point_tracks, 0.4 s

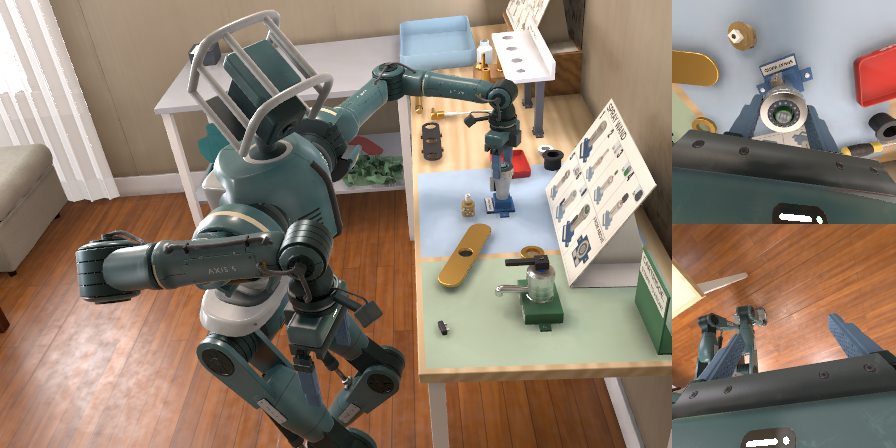R -10 204 955, 13 82 55, -34 56 -76, 110. L 436 -146 1746, 13 82 55, 59 -51 62, 55. Base. Camera 1023, -13 -82 -55
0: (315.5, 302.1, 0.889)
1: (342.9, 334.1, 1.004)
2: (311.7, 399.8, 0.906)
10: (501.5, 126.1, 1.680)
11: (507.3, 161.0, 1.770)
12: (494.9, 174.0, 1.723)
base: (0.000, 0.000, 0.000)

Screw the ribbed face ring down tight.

0: (315.7, 302.4, 0.889)
1: (343.0, 334.4, 1.004)
2: (311.8, 400.1, 0.906)
10: (501.3, 126.3, 1.680)
11: (514.0, 165.7, 1.745)
12: (488.7, 169.4, 1.747)
